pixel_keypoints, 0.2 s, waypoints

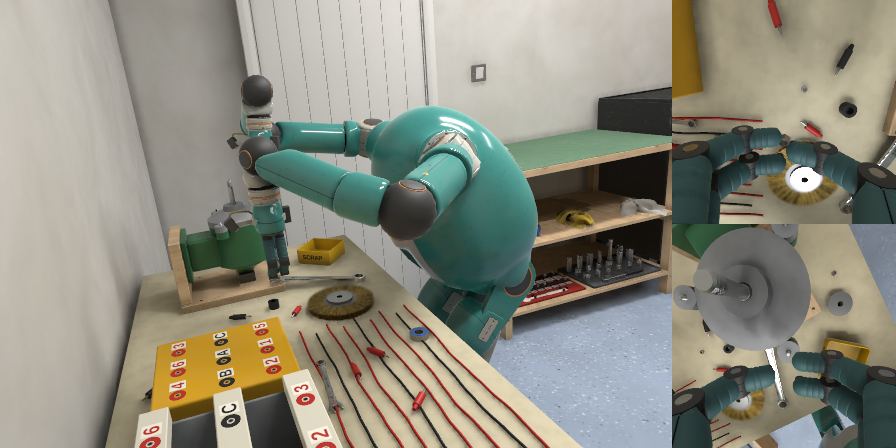R -175 -79 1183, 3 96 27, 21 -27 94, 13, tips 0 -16 130, 12 15 131, -12 15 130. L -115 99 961, 11 95 29, -27 -25 93, 1, tips 0 11 130, 12 -10 131, -12 -5 129. Base. Camera 1282, -12 -95 -29

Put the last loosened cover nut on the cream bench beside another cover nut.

R424376500424453497430448503t500501500i500500500m500499500 L433501493441586491443590497t500496498i500504498m500500500
